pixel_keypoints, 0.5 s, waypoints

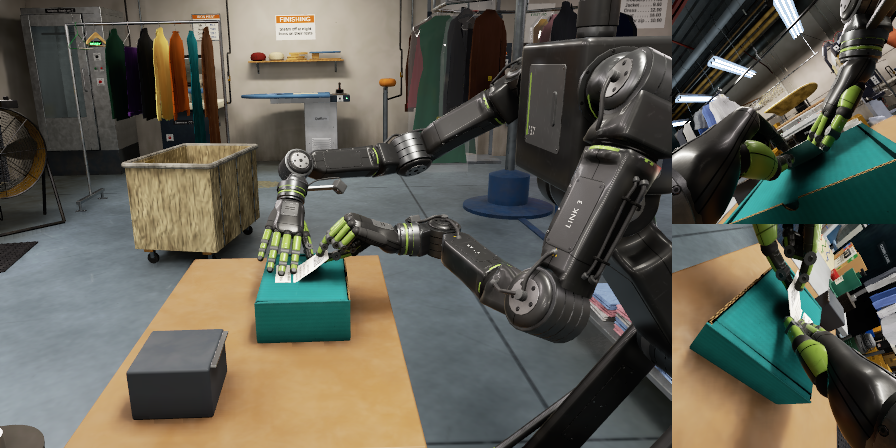R -100 89 1156, -15 96 23, 3 24 -97, 32, tips 56 104 74, 27 146 94, 5 157 98, -17 145 97, -40 123 85. L -20 58 1040, -80 58 13, 59 74 31, 0, tips 15 -42 124, 16 -55 125, 7 -45 63, -10 -42 56, -22 -42 51. Base. Camera 458, -2 -96 -28

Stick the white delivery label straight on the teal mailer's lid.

R458486499452563498451573509t500500500i501500497m499494507r500500500l500500499 L531472492499553501483537498t500520499i499489500m500501508r500501507l501502506 B500500500
